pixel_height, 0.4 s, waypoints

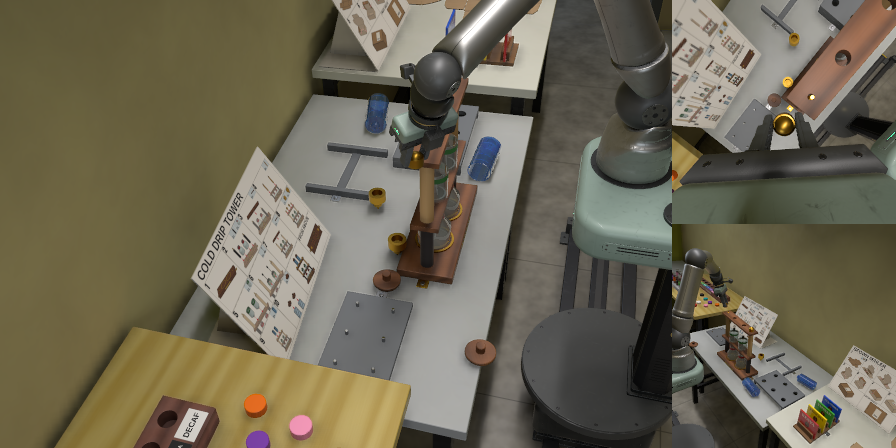R 77 851 1113, -15 94 30, 90 0 44, 31. Camera 1217, -6 67 74, 100 8 0

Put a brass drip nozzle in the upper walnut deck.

R425127393500472500470
